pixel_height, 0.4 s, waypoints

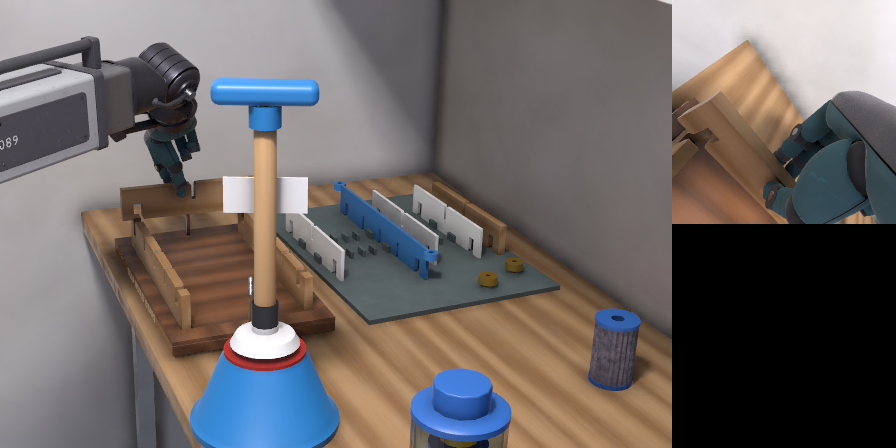R -221 565 1561, 26 96 11, -40 1 91, 7, tips 15 38 121, 23 60 122, 6 59 123, -8 28 64, -17 31 57. Base. Camera 683, 1 37 93, 100 -2 0

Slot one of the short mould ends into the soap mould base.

R177200094500500499493t500514494i499494498m499491496r500500499l501499502 B501500500
